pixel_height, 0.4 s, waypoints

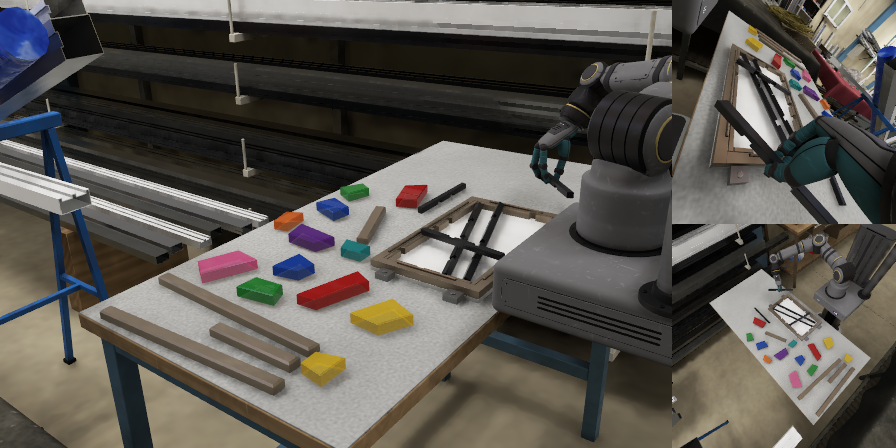R 423 485 1338, -1 100 -10, -98 -3 -22, 6, tips 16 29 105, 17 49 106, 3 48 104. Base. Camera 575, -2 39 92, 100 4 0

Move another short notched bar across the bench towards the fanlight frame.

R585178066498582498494t502517494i500488496m501495497 B500500500
